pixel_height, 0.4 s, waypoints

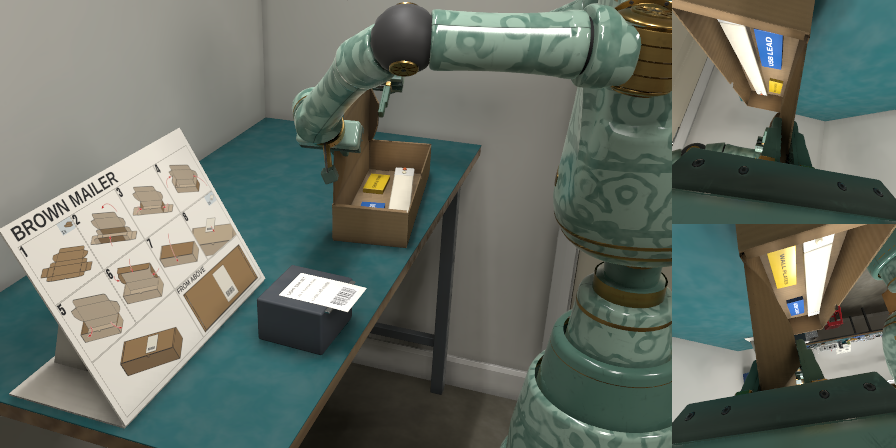R 82 521 1670, -20 57 -80, 97 1 -24, 34. L 11 516 1405, 19 58 79, -97 -1 24, 9. Base. Camera 688, 0 43 90, 100 -1 0

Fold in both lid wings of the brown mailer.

R374109168503502512499 L339149170504502512491 B500500500
